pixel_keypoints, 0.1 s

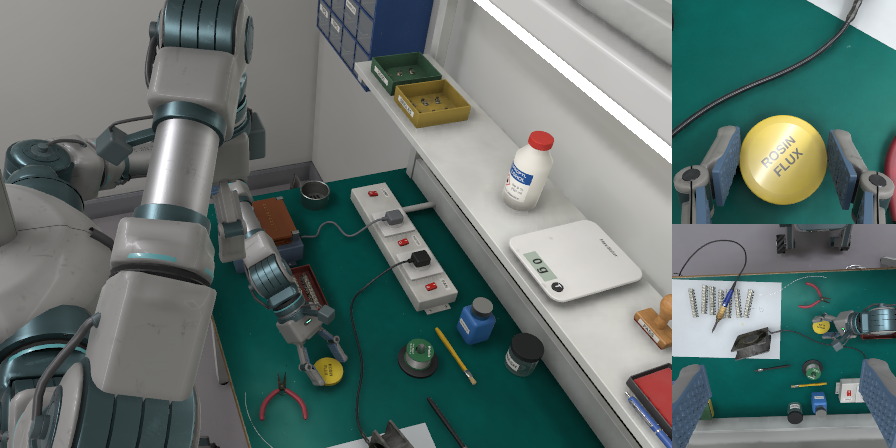R -125 -1 656, -8 72 69, -36 -66 66, 96. L -14 284 1190, 50 84 19, -62 51 -60, 59. Base. Camera 1812, 8 -72 -69

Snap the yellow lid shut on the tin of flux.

R379362499398554500374448499 L462636496481727499503694495 B500500500
